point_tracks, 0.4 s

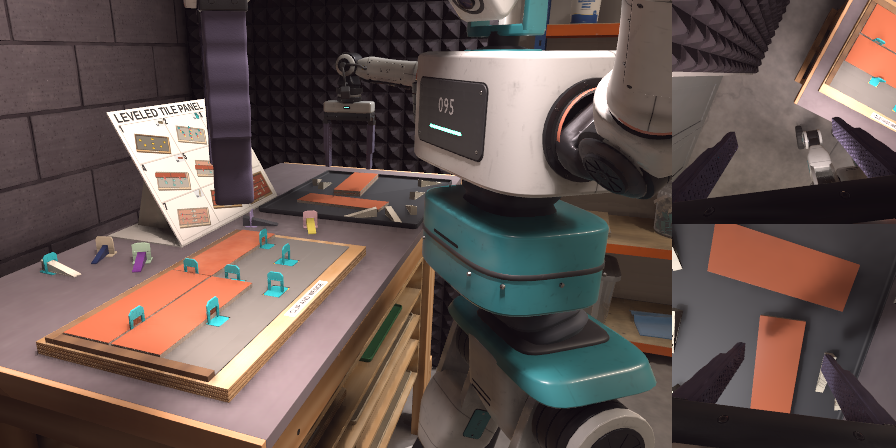R 35 -167 1468, 0 95 30, -96 -9 28, 104. L -84 -46 416, 0 95 31, -24 -30 92, 128. Base. Camera 1277, -1 -95 -31
0: (348.1, 117.9, 1.432)
1: (369.6, 163.6, 1.451)
2: (326.2, 160.9, 1.486)
10: (215.6, -2.3, 0.380)
11: (222.1, 148.4, 0.485)
12: (233.3, 186.6, 0.348)
base: (0.000, 0.000, 0.000)

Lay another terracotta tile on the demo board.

0: (353.3, 125.4, 1.470)
1: (374.6, 169.6, 1.490)
2: (332.1, 167.2, 1.524)
10: (215.3, -1.9, 0.379)
11: (221.9, 148.8, 0.485)
12: (233.1, 187.1, 0.348)
